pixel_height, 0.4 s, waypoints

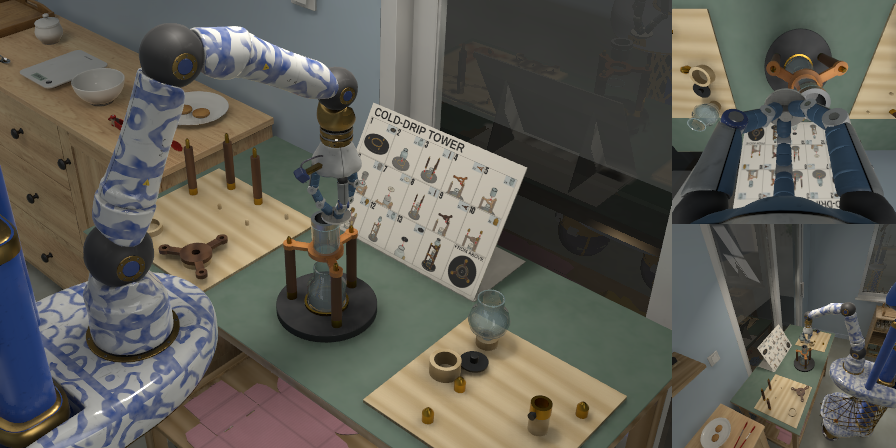R -12 977 1449, -1 100 0, -28 0 96, 9, tips 0 -10 146, 12 7 146, -12 7 146. Base. Camera 1256, -1 57 82, 100 1 0

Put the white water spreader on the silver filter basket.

R325200272500500501491t500514492i482490489m518490488 B500500500
